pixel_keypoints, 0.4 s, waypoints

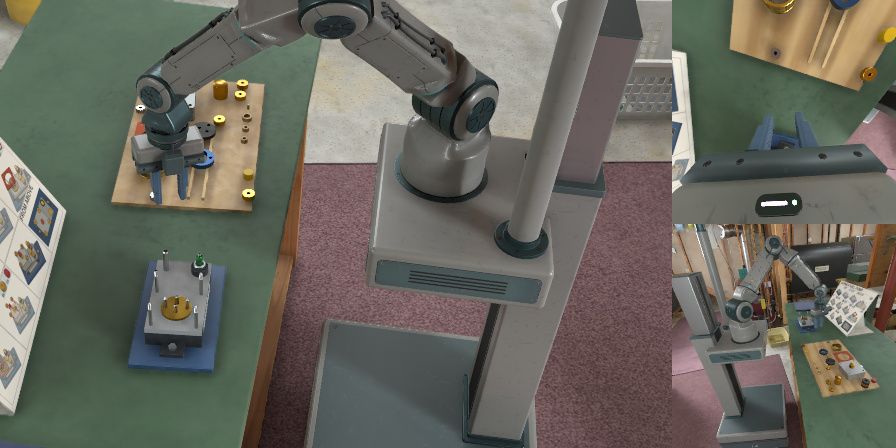R -283 -52 1772, -7 73 68, 93 -20 31, 31. Base. Camera 1286, 8 -73 -68

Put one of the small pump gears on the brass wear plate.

R318356546307438544335433543 B500500500
